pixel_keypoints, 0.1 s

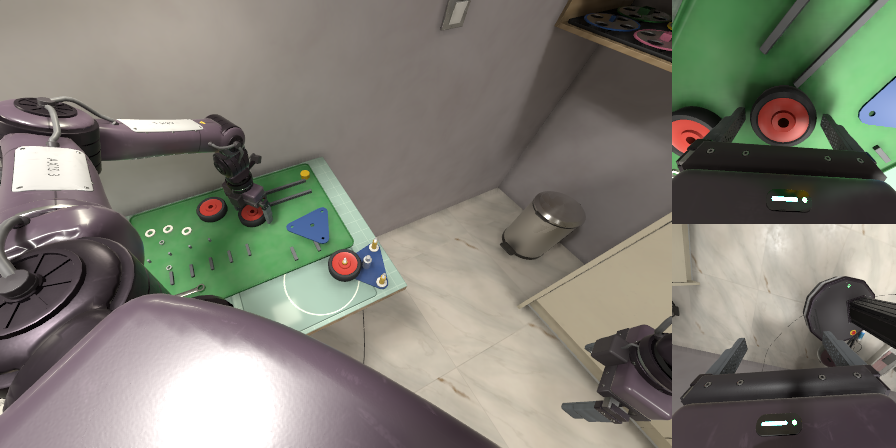R 407 252 434, 0 59 81, -70 58 -42, 110. L -257 -35 824, 0 58 81, 90 35 -26, 110. Base. Head 30 54. Camera 1472, 0 -58 -81

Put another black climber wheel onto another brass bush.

R819712500 L406441500428489506405474494 B500500500 E500500
